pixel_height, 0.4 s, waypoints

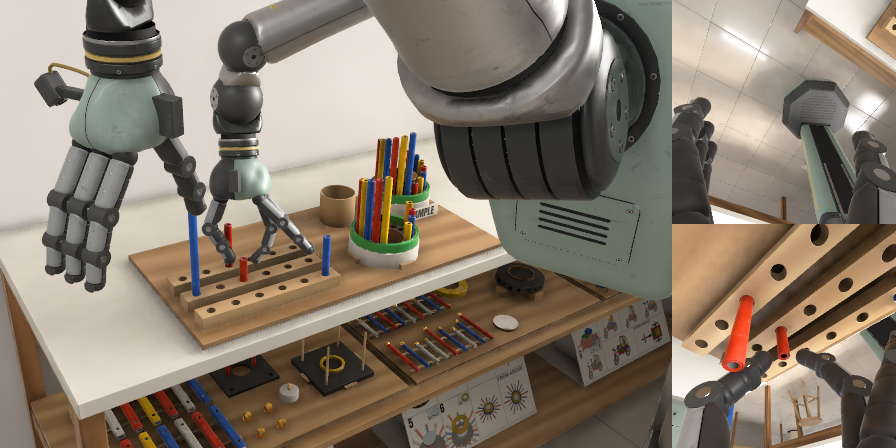R -117 554 959, 6 95 -31, 100 -7 -1, 22, tips 0 -21 145, 23 98 133, 0 19 147, -23 102 129. L -161 310 571, 0 100 0, 51 0 86, 126, tips 0 76 145, 23 -74 147, 0 -74 147, -23 -74 147. Base. Camera 633, 2 46 89, 100 -5 0

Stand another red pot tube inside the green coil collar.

R242257070500501501501t500499500i500504495m500501500r500499500 L140228323 B500500501
